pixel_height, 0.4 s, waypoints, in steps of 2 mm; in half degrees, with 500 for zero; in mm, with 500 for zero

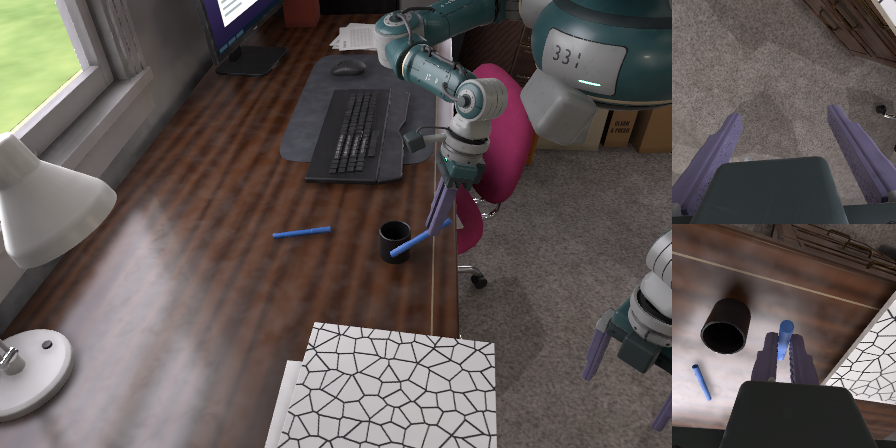R 124 586 684, -26 96 -7, 5 -6 -100, 10. L 316 608 367, 0 100 0, -62 0 78, 80. Camera 1486, -5 64 77, 100 7 0

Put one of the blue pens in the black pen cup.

R433189464503513455490 L623393439500500500500
